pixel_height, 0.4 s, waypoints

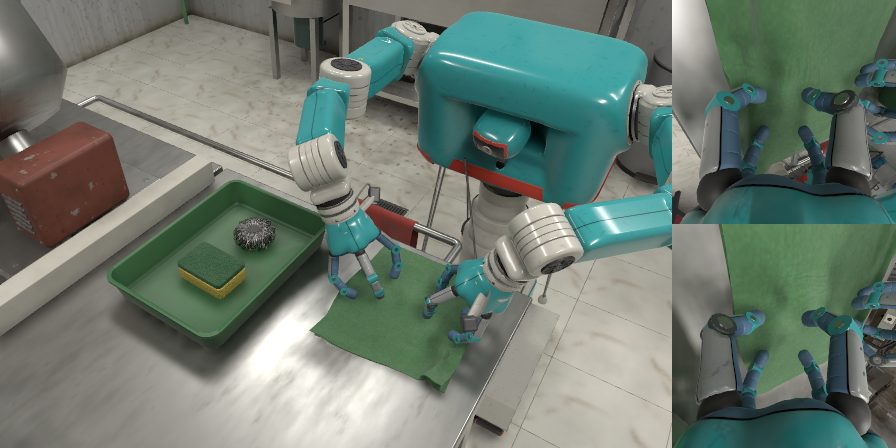R 57 645 608, 39 89 -24, 18 -33 -93, 57, tips 0 -36 124, 34 0 124, 0 34 123, -36 0 124. L 167 647 547, -39 89 22, -90 -33 -29, 54, tips 0 34 123, 33 0 123, 0 -34 123, -34 0 123. Camera 672, 0 65 76, 100 0 0

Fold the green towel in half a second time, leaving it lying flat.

R372283020500500500496t500504500i497500500m500498500r504500500 L446315017500500500499t500498500i498500500m500502500r502500500
